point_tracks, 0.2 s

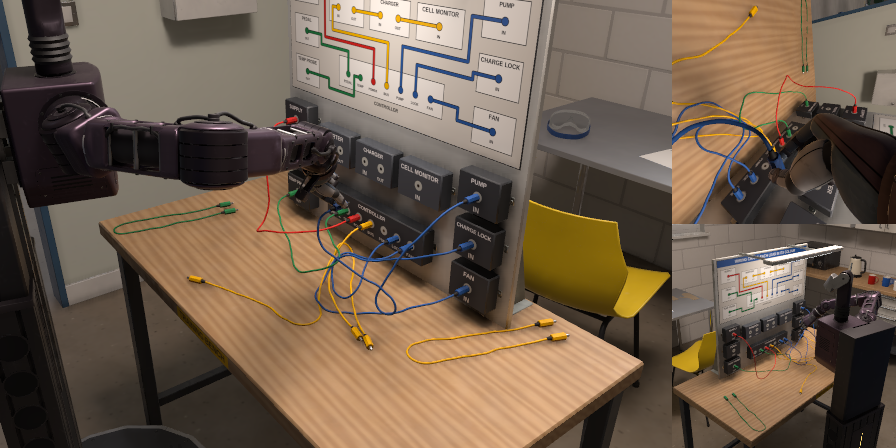R 7 -39 1261, 63 57 53, -57 -13 81, 2, tips 12 28 104, 14 49 105, 6 38 53, -8 36 47, -18 35 42. Base. Camera 1568, 0 -89 -45
0: (298.1, 165.1, 1.197)
1: (342.0, 203.4, 1.252)
2: (335.5, 202.2, 1.270)
3: (0.012, 0.028, 0.104)
4: (0.014, 0.049, 0.105)
5: (0.006, 0.038, 0.053)
6: (-0.008, 0.036, 0.047)
7: (-0.018, 0.035, 0.042)
base: (0.000, 0.000, 0.000)

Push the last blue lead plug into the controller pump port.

0: (308.3, 179.2, 1.240)
1: (347.6, 214.9, 1.303)
2: (341.6, 213.0, 1.319)
3: (0.015, 0.051, 0.095)
4: (0.017, 0.027, 0.094)
5: (0.006, 0.037, 0.053)
6: (-0.008, 0.036, 0.046)
